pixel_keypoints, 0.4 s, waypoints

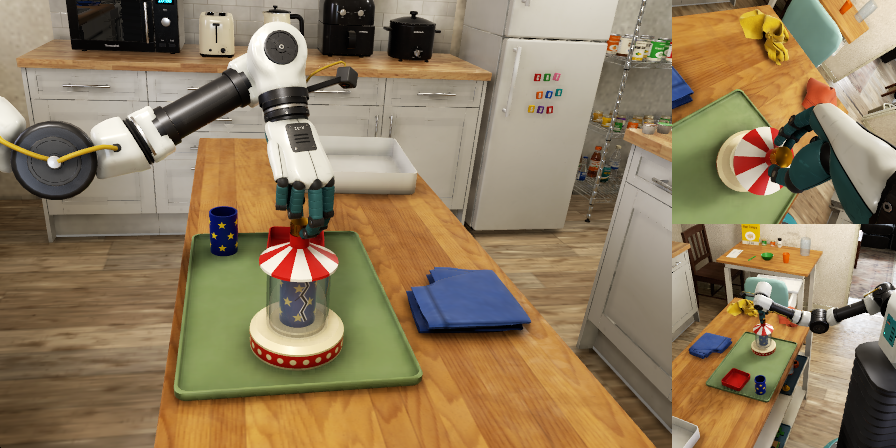R -43 -5 800, -13 83 54, 46 54 -71, 26, tips 15 24 125, 24 64 125, 6 66 126, -10 40 66, -21 39 59. Base. Camera 535, 6 -91 -41

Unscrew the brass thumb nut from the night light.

R486374515455486487481501517t500500500i500494500m500499499r500500500l499500500 B500500500
